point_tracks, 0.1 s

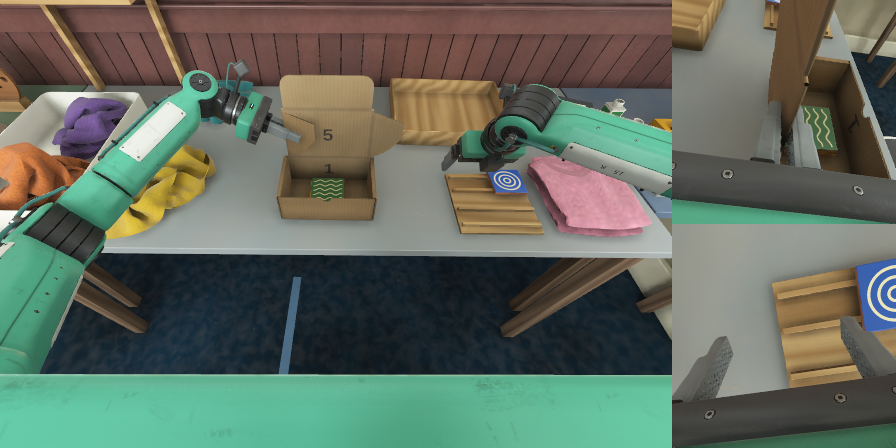R 301 -132 685, 0 18 98, 100 2 0, 96. L -91 -202 686, 91 32 26, -11 80 -59, 6. Base. Head 0 54. Camera 1342, 0 -59 -81
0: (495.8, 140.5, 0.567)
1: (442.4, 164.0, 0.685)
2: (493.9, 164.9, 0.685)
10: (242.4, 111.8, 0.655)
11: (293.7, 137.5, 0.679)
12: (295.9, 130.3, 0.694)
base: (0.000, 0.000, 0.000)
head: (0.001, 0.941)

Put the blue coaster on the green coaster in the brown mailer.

0: (526.6, 142.7, 0.576)
1: (468.7, 165.5, 0.694)
2: (519.7, 166.3, 0.693)
10: (242.6, 111.8, 0.655)
11: (294.1, 136.9, 0.681)
12: (295.8, 131.3, 0.693)
